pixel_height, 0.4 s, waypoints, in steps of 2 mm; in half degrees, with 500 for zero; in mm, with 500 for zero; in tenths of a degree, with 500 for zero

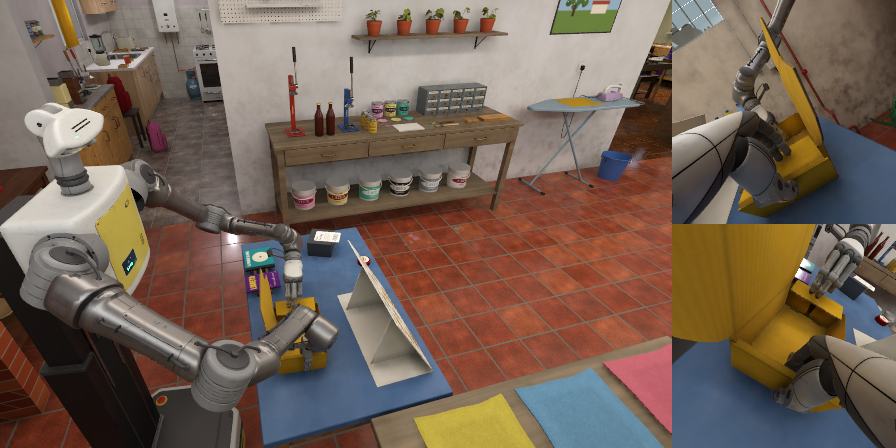R -93 1017 747, -10 97 -22, -19 20 96, 6, tips 18 45 134, 25 66 135, 7 68 135, -11 67 131. L -165 964 981, 1 91 -42, -18 42 89, 37, tips 14 -24 134, 25 -77 135, 7 -77 135, -11 -33 104. Base. Camera 1821, 0 54 84, 100 0 0

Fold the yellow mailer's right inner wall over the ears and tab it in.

R306365402500500500494t498512496i499492497m500498499r500498499 L290305428511500502499t500499500i500501500m500500500r500500497
